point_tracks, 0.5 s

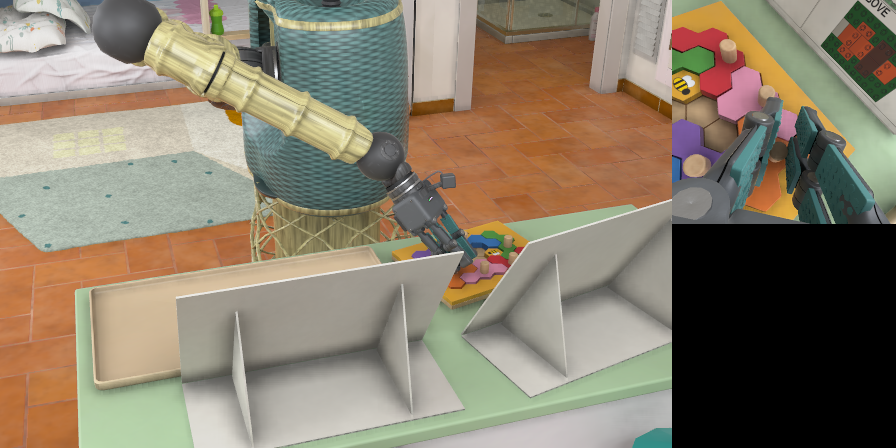R 221 60 1560, 62 78 9, -43 43 -79, 15. Camera 853, -2 -88 -47
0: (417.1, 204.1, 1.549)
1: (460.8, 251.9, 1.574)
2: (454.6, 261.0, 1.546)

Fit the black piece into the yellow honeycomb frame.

0: (417.0, 204.2, 1.549)
1: (462.1, 250.0, 1.580)
2: (453.0, 263.2, 1.539)
